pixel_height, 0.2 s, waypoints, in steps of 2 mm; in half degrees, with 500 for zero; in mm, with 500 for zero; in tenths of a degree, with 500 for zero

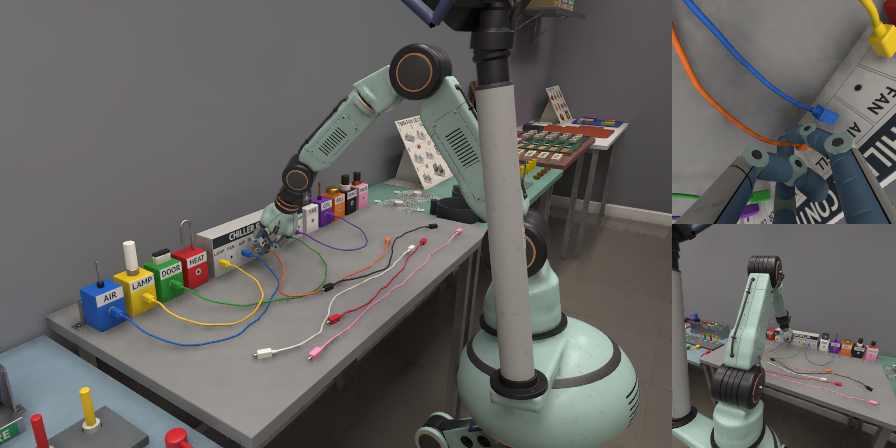R -176 497 1163, -39 88 26, -73 -47 50, 14, tips 0 28 101, 8 6 145, -5 5 147. Base. Camera 1354, 0 34 94, 100 -1 0

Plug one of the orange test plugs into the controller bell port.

R265249430500500500496t500500500i496501496m502501498
